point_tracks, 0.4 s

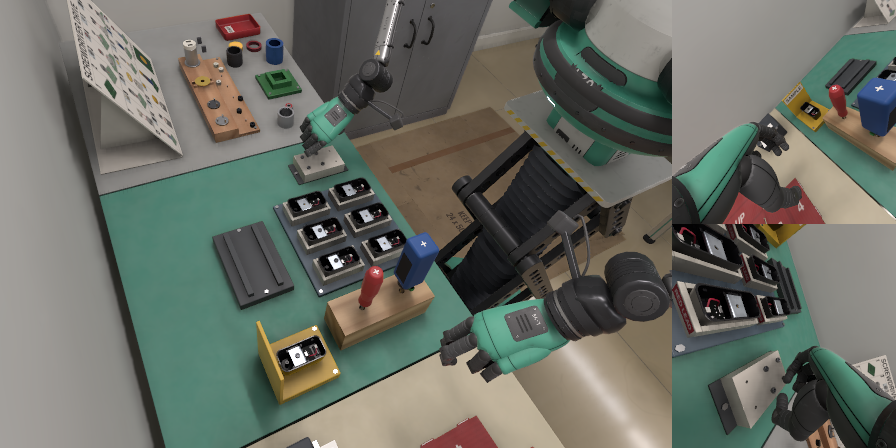R -51 -177 1068, -43 33 84, -60 59 -54, 6, tips 17 31 107, 18 62 107, 7 43 74, -10 40 66, -21 39 60. L 191 173 628, -11 57 82, 97 -10 20, 54, tips 15 -12 124, 23 -81 125, 6 -81 126, -10 -40 66, -21 -40 59. Base. Camera 1584, 11 -59 -80
0: (335.2, 121.7, 0.967)
1: (316.7, 145.2, 1.075)
2: (309.7, 150.8, 1.061)
3: (0.017, 0.031, 0.107)
4: (0.018, 0.062, 0.107)
5: (0.007, 0.043, 0.074)
6: (-0.010, 0.040, 0.066)
7: (-0.021, 0.039, 0.060)
10: (510.1, 313.0, 0.530)
11: (496.8, 343.8, 0.636)
12: (448.3, 352.0, 0.620)
13: (0.015, -0.012, 0.124)
14: (0.023, -0.081, 0.125)
15: (0.006, -0.081, 0.126)
16: (-0.010, -0.040, 0.066)
17: (-0.021, -0.040, 0.059)
base: (0.000, 0.000, 0.000)

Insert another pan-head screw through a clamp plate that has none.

0: (334.6, 125.2, 0.973)
1: (316.3, 148.3, 1.081)
2: (309.3, 153.9, 1.067)
3: (0.017, 0.031, 0.106)
5: (0.007, 0.044, 0.074)
7: (-0.021, 0.039, 0.059)
10: (510.2, 313.0, 0.530)
11: (496.9, 343.8, 0.636)
12: (448.4, 352.0, 0.620)
17: (-0.021, -0.040, 0.060)
